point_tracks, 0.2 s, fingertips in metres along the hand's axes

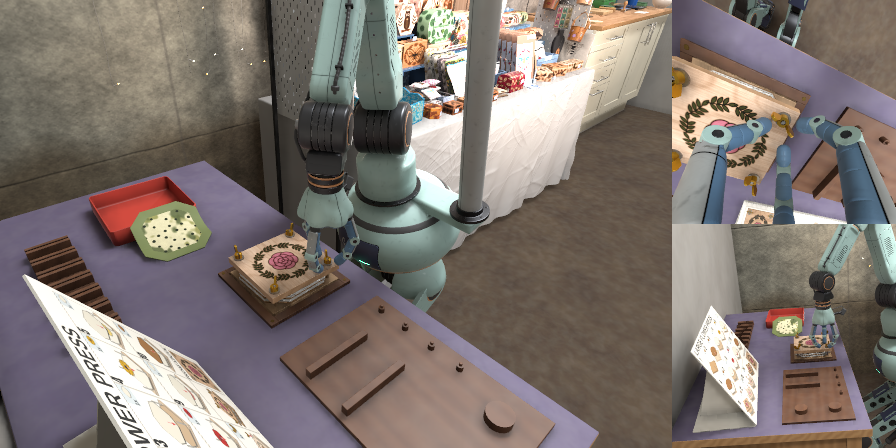R -20 63 805, -2 84 54, 58 45 -68, 33, tips 0 -25 146, 21 12 147, -21 12 146. Base. Camera 560, 1 -84 -54
0: (324.5, 200.6, 0.740)
1: (316.0, 250.1, 0.823)
2: (332.2, 264.7, 0.787)
3 thumb: (0.000, -0.025, 0.146)
4 index: (0.021, 0.012, 0.147)
5 middle: (-0.021, 0.012, 0.146)
base: (0.000, 0.000, 0.000)

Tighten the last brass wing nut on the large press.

0: (324.5, 200.5, 0.740)
1: (315.9, 249.9, 0.824)
2: (332.2, 264.8, 0.787)
3 thumb: (0.000, -0.025, 0.147)
